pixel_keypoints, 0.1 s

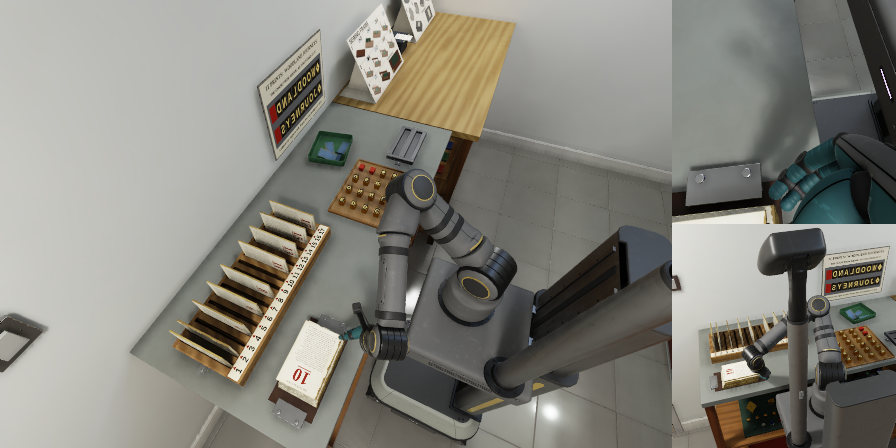R 29 284 808, -74 33 59, 64 5 77, 22, tips 13 22 105, 17 56 105, 3 57 105. Base. Camera 887, -4 -59 -81

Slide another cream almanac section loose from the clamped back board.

R540649495497669493510661499i500500500m500501501 B500500500
